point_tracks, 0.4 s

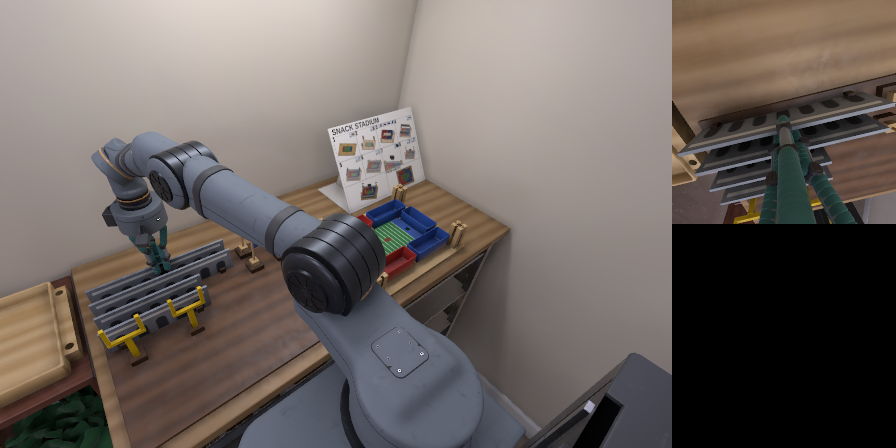R -446 106 847, -6 77 63, 38 -57 73, 12. Base. Camera 719, 6 -77 -63
0: (145.9, 228.6, 0.772)
1: (155.1, 268.7, 0.836)
2: (164.7, 260.5, 0.859)
base: (0.000, 0.000, 0.000)

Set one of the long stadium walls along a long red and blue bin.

0: (140.6, 208.1, 0.737)
1: (151.4, 250.9, 0.803)
2: (160.0, 244.0, 0.823)
